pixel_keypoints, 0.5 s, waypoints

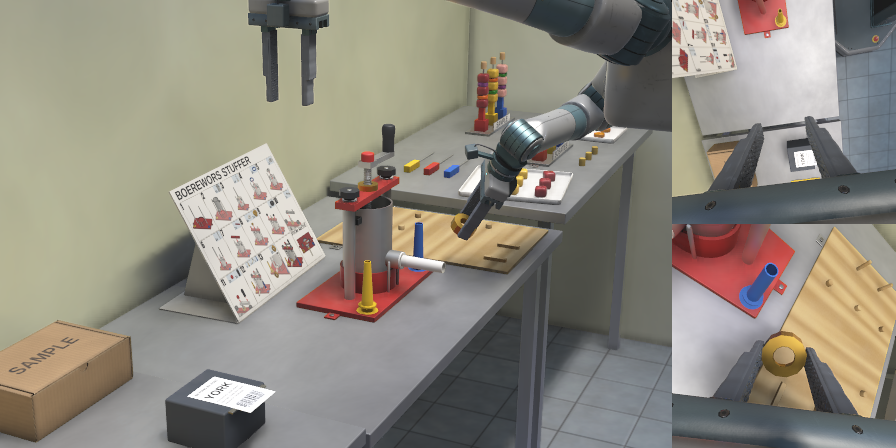R 286 1 2432, -38 67 63, 11 -65 75, 55. L -78 -217 1854, 0 95 33, 89 14 -43, 57. Camera 884, 0 -95 -32

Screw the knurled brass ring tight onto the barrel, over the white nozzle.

R683499431634538439635496428 L452202500
